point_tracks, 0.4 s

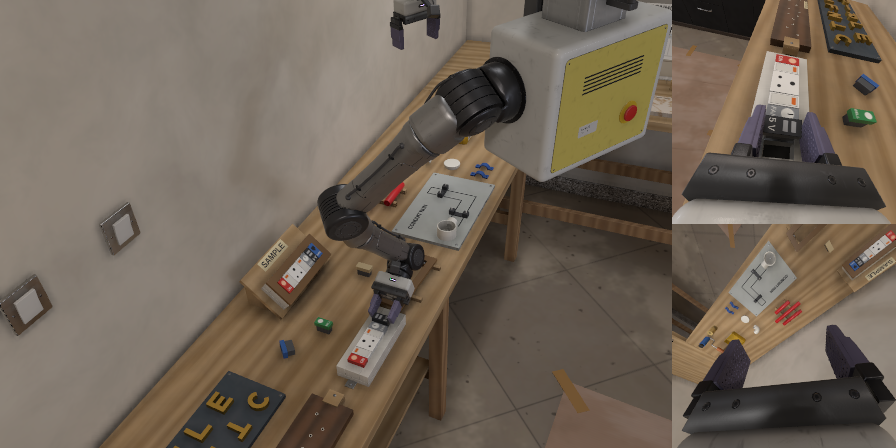R 199 -467 1536, 9 79 60, -86 36 -35, 94. L 118 230 1569, -40 83 -38, -87 -23 43, 44. Base. Camera 1208, -9 -79 -60
0: (413.9, -12.5, 1.464)
1: (432.9, 30.8, 1.556)
2: (395.6, 42.5, 1.517)
10: (398.4, 272.2, 1.614)
11: (370.1, 309.2, 1.582)
12: (392.7, 316.5, 1.555)
base: (0.000, 0.000, 0.000)

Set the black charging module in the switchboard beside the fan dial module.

0: (414.0, -12.4, 1.464)
1: (433.0, 30.8, 1.556)
2: (395.7, 42.6, 1.517)
10: (398.4, 273.2, 1.616)
11: (368.1, 309.5, 1.587)
12: (394.9, 318.2, 1.555)
